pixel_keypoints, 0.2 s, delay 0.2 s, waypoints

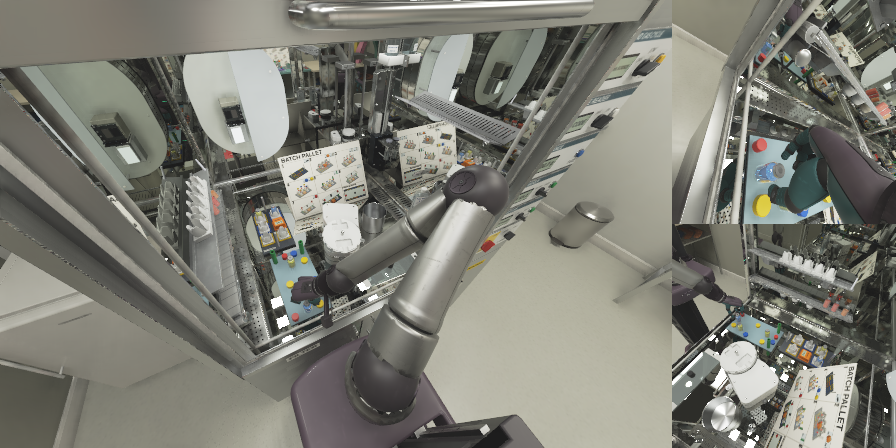R -98 261 747, 2 57 82, -100 -6 6, 25, tips 15 19 125, 15 74 126, 6 43 74, -10 40 66, -22 39 60. Base. Camera 784, 0 -70 -72

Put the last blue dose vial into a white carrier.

R465599503474617503464615502t500506500i500494500m500500500r500501500l500500499 B500499500
